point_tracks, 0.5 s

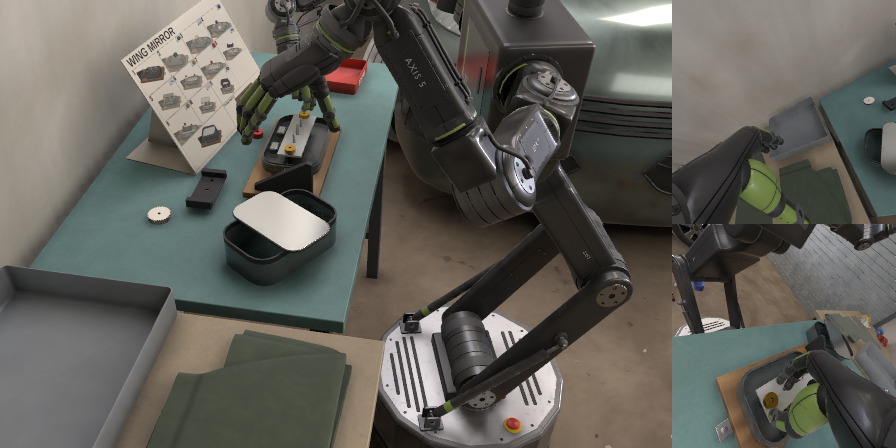R -77 -297 1728, 0 77 64, 38 59 -71, 33, tips 15 23 124, 24 71 126, 6 71 125, -10 41 66, -21 39 60. L -62 -134 981, -1 77 63, 100 -4 6, 96, tips 15 12 123, 21 -106 124, 4 -106 125, -13 -107 122, -28 -104 102. Base. Camera 1791, 1 -77 -63
0: (301.7, 54.1, 1.651)
1: (299.3, 94.8, 1.746)
2: (306.9, 105.1, 1.709)
3: (0.015, 0.023, 0.124)
4: (0.024, 0.071, 0.126)
5: (0.006, 0.071, 0.125)
6: (-0.010, 0.041, 0.066)
7: (-0.021, 0.039, 0.060)
10: (286.8, 43.4, 0.904)
11: (332.2, 123.5, 0.984)
12: (247.5, 126.5, 0.977)
13: (0.015, 0.012, 0.123)
14: (0.021, -0.106, 0.124)
15: (0.004, -0.106, 0.125)
16: (-0.013, -0.107, 0.122)
17: (-0.028, -0.104, 0.102)
base: (0.000, 0.000, 0.000)

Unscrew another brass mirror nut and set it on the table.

0: (301.8, 59.4, 1.661)
1: (299.3, 99.6, 1.756)
2: (306.9, 110.0, 1.718)
3: (0.015, 0.022, 0.124)
5: (0.006, 0.070, 0.125)
6: (-0.010, 0.041, 0.065)
7: (-0.021, 0.040, 0.060)
10: (287.3, 43.1, 0.904)
11: (332.5, 123.3, 0.984)
12: (247.8, 126.2, 0.977)
